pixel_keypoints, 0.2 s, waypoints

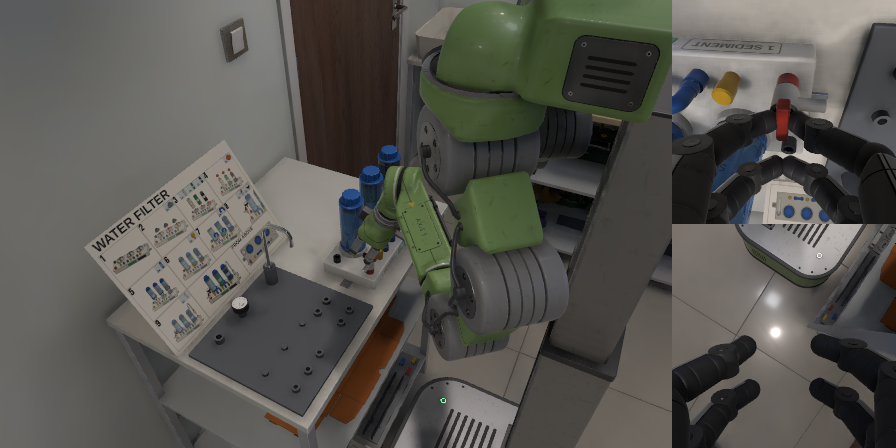R 416 -60 1421, 8 89 44, -100 9 -2, 38, tips 18 -27 147, 18 27 146, -18 27 147, -18 -27 147. L 64 63 1158, -26 52 82, -50 65 -57, 4, tips 18 9 146, 18 -12 147, -18 -6 146, -18 5 146. Base. Camera 912, -5 -75 -66

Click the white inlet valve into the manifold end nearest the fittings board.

R649406500659465500635468500i500500500m500500500r500500500 L544497498525541500528534496t500487493i500521490m500517491r500484491 B500500500
